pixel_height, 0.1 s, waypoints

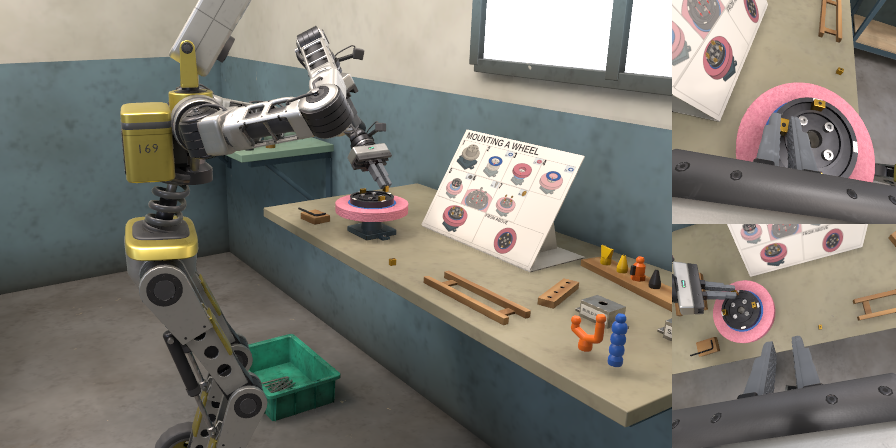R 38 274 1682, 43 87 25, 51 0 -86, 20. L 133 484 1900, 41 64 -65, -85 0 -53, 10. Base. Camera 619, 0 30 95, 100 0 0

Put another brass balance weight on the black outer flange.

R351119345500500500500 L383183134500502499490 B501500500
